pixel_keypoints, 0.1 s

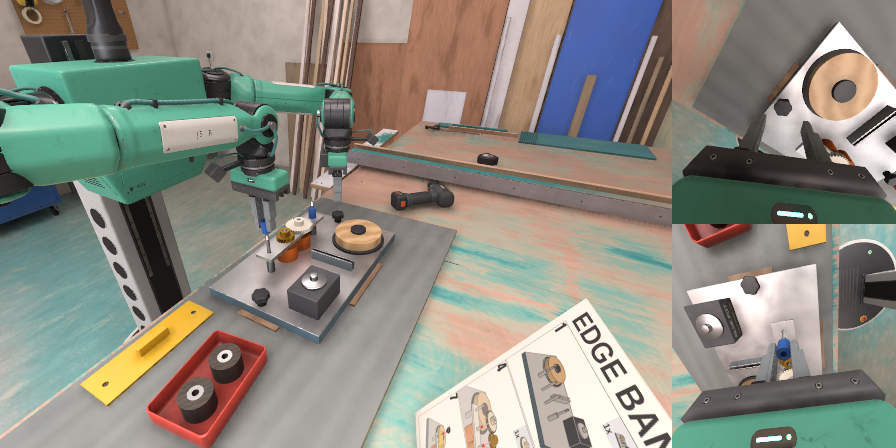R -149 -2 694, 1 86 51, -88 -24 42, 19. L 4 -87 901, 0 86 51, 0 51 -86, 52. Base. Camera 1317, -1 -86 -51

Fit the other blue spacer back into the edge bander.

R422417500432499506425496495 L502399515507469517497453511
